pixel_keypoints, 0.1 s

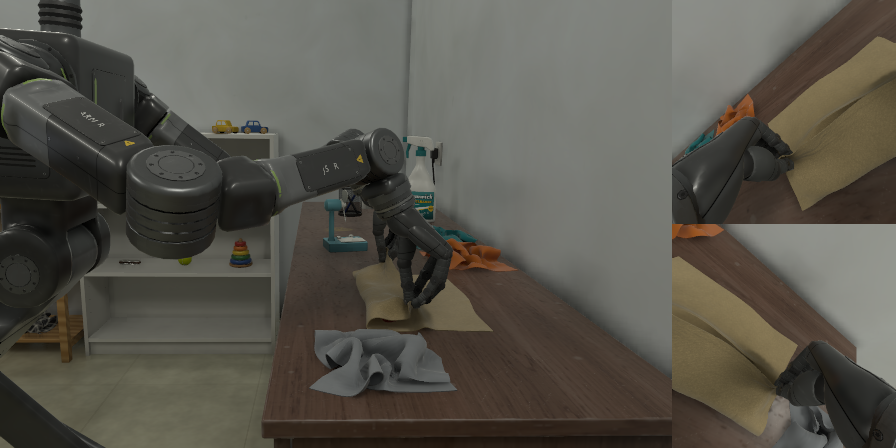R 118 109 825, -18 97 17, 98 17 7, 0, tips 12 41 125, 19 48 125, 3 50 126, -13 47 121, -28 49 110. L 99 63 1078, -14 97 18, -99 -13 -6, 0, tips 15 -42 125, 21 -54 127, 3 -48 126, -13 -47 122, -27 -49 110. Base. Camera 1108, 1 -98 -18

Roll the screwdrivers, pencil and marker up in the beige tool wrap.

R584473496566588497578590497t505523491i501489496m502493496r500500500l500500500 L553445497541534497550536497t501477491i498515494m501507496r500499500l500500500 B500500500
